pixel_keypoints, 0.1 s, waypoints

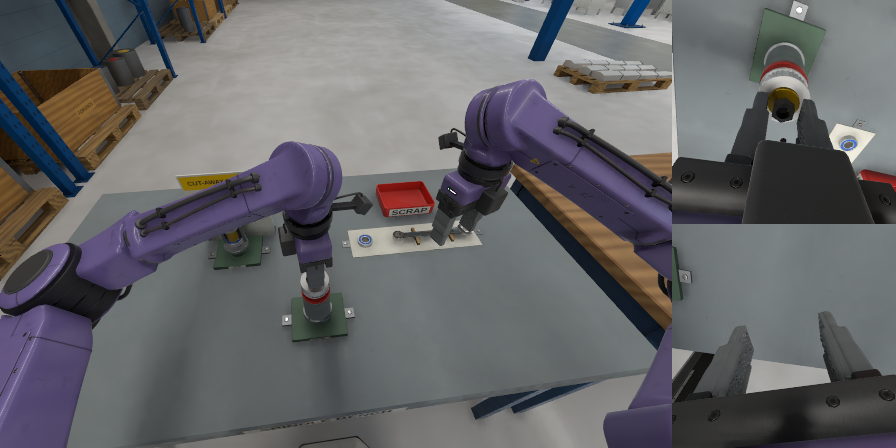R 215 9 494, 0 69 72, 89 -34 32, 62. L -40 87 485, 0 70 72, -24 -70 68, 30. Base. Head -7 46. Camera 589, 0 -70 -72

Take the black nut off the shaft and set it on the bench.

R640426503599518502632495502 L472502499476564479478578521 B500500500 E499499
